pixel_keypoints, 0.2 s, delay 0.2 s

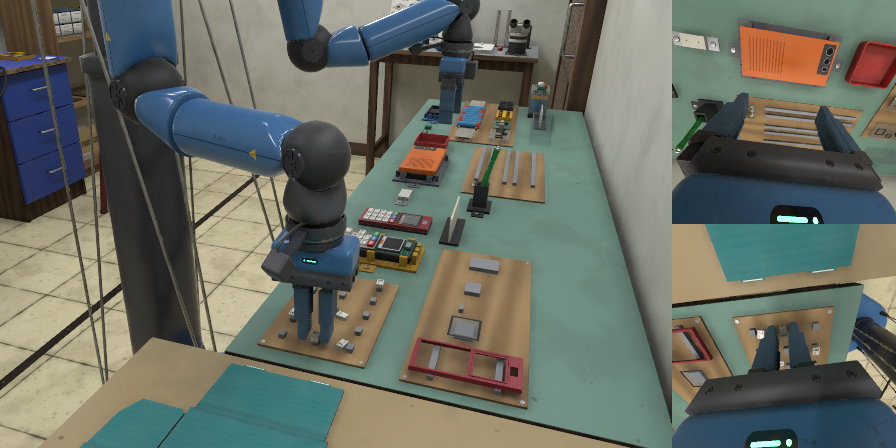R -25 129 709, -2 91 42, -97 -12 21, 17. L 252 -245 1257, -2 91 42, 36 -39 85, 94. Base. Camera 440, 2 -91 -42

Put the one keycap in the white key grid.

R479524500489655501469650498 L618250500 B500500500
